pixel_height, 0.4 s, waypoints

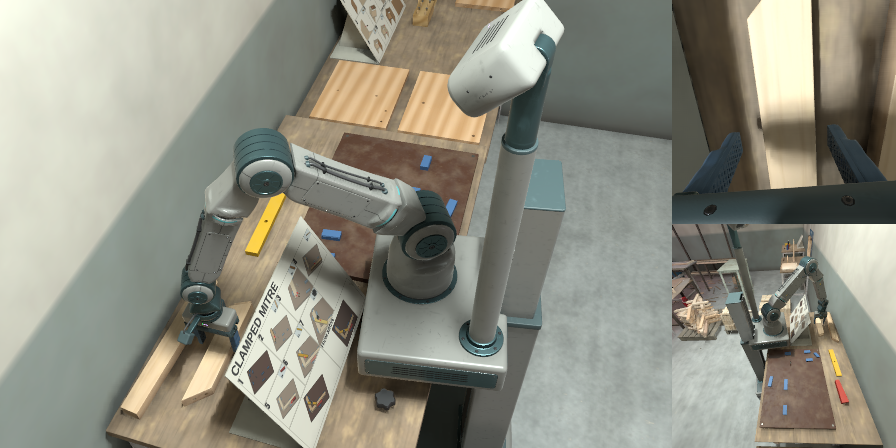R -339 1290 827, 0 100 0, -96 0 30, 76. Base. Camera 1346, -4 74 68, 100 5 0

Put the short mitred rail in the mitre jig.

R218350020500500501500 B500500500
